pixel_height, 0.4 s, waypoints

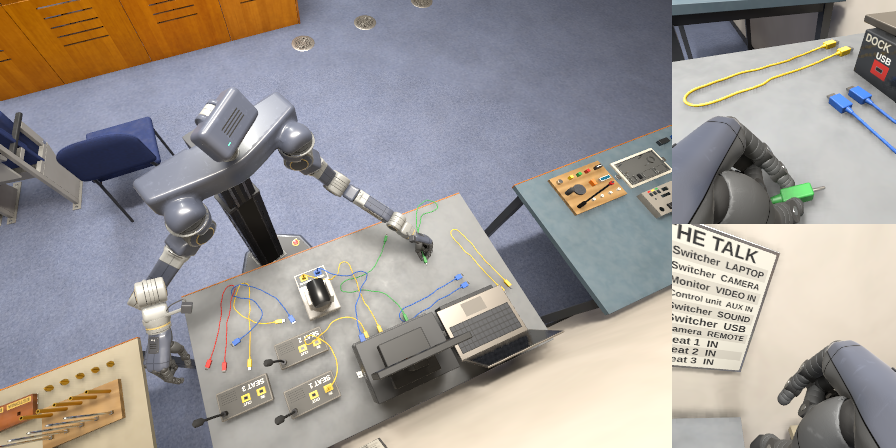R -413 1001 32, 30 88 -36, -12 -34 -93, 16, tips 15 25 124, 15 69 125, 6 43 74, -10 40 66, -21 39 59. L 400 1456 519, 16 79 -59, -97 0 -26, 0, tips 15 -36 124, 16 -58 125, 6 -44 67, -10 -40 59, -21 -40 54. Base. Camera 1477, 0 90 43, 100 0 0

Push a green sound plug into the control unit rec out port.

R183370476500500500501t500500500i500500500m500500500r500500500l499500500 L426252109497502502499t500492498i502509497m500499496r500498497l500499498 B500500500
